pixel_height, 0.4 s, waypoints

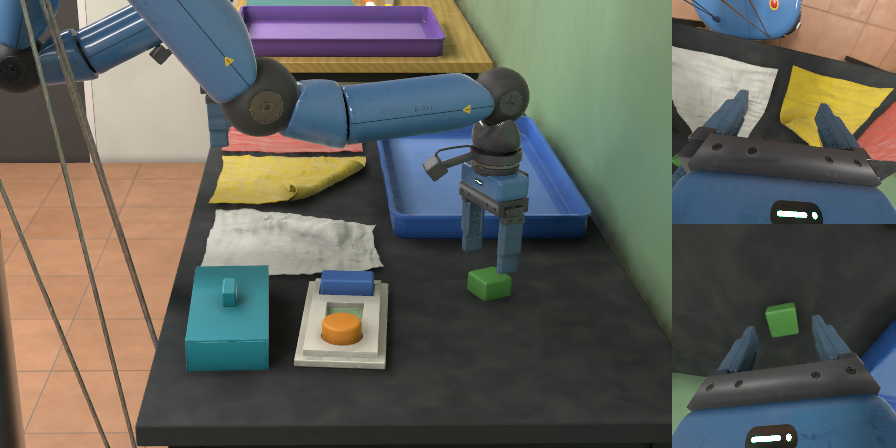R 216 611 1396, -1 100 0, -45 0 89, 75. L -183 534 1712, 4 100 1, -4 0 100, 94. Base. Camera 673, 0 38 93, 100 -1 0

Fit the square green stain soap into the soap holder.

R487275027500499499500 L220128139 B500500500
